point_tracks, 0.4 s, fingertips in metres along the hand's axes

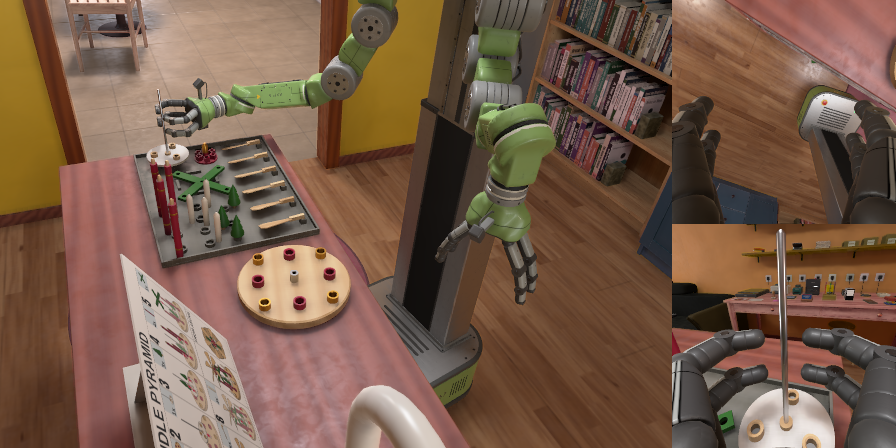R -461 -266 1534, -79 35 -51, -62 -50 61, 30, tips 18 -23 131, 18 23 130, -18 23 130, -18 -23 130. L 247 76 973, -5 80 60, -76 -42 49, 126, tips 18 74 147, 18 -74 147, -18 -74 147, -18 74 147. Base. Camera 879, 4 -79 -61
0: (200.2, 109.9, 1.595)
1: (163.0, 125.2, 1.519)
2: (154.7, 117.6, 1.549)
3 thumb: (0.018, -0.023, 0.131)
4 index: (0.018, 0.023, 0.130)
5 middle: (-0.018, 0.023, 0.130)
6 ring: (-0.018, -0.023, 0.130)
10: (499.5, 210.7, 0.900)
11: (446.0, 249.6, 1.009)
12: (524.3, 289.9, 0.937)
13 thumb: (0.018, 0.074, 0.147)
14 index: (0.018, -0.074, 0.147)
15 middle: (-0.018, -0.074, 0.147)
16 ring: (-0.018, 0.074, 0.147)
base: (0.000, 0.000, 0.000)

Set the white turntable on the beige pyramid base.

0: (200.1, 109.9, 1.595)
1: (161.9, 124.4, 1.522)
2: (155.5, 118.5, 1.545)
3 thumb: (0.018, -0.017, 0.131)
4 index: (0.018, 0.016, 0.130)
5 middle: (-0.018, 0.016, 0.130)
6 ring: (-0.018, -0.016, 0.130)
10: (499.1, 210.7, 0.900)
11: (445.7, 249.7, 1.009)
12: (523.9, 290.0, 0.937)
